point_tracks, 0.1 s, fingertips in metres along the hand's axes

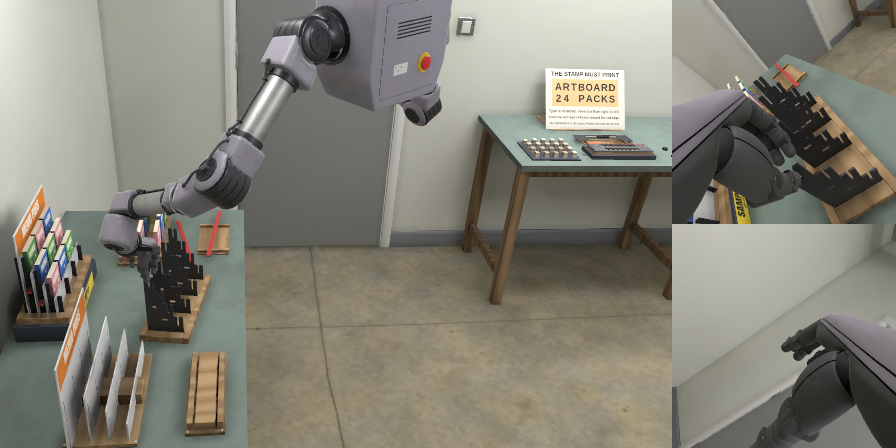R -56 -601 2177, -31 42 85, -74 -67 6, 96, tips 15 -12 123, 26 105 124, 5 106 125, -16 106 122, -40 102 103. L -476 127 1705, -3 83 56, -7 55 -83, 15, tips 15 -32 124, 22 -62 125, 5 -61 125, -12 -62 122, -31 -63 110. Base. Camera 1189, 6 -87 -50
0: (328.9, 12.5, 2.075)
1: (330.9, 49.6, 2.174)
2: (304.6, 26.1, 2.181)
3 thumb: (0.015, -0.012, 0.123)
4 index: (0.026, 0.105, 0.124)
5 middle: (0.005, 0.106, 0.125)
6 ring: (-0.016, 0.106, 0.122)
7 little: (-0.040, 0.102, 0.103)
10: (141.9, 234.1, 1.639)
11: (145.8, 277.1, 1.691)
12: (150.0, 268.6, 1.720)
13 thumb: (0.015, -0.032, 0.124)
14 index: (0.022, -0.062, 0.125)
15 middle: (0.005, -0.061, 0.125)
16 ring: (-0.012, -0.062, 0.122)
17 little: (-0.031, -0.063, 0.110)
base: (0.000, 0.000, 0.000)

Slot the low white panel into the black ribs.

0: (328.9, 12.5, 2.075)
1: (330.8, 49.6, 2.174)
2: (304.5, 26.1, 2.181)
10: (137.1, 228.1, 1.632)
11: (141.4, 271.2, 1.686)
12: (144.7, 262.8, 1.715)
17 little: (-0.032, -0.063, 0.110)
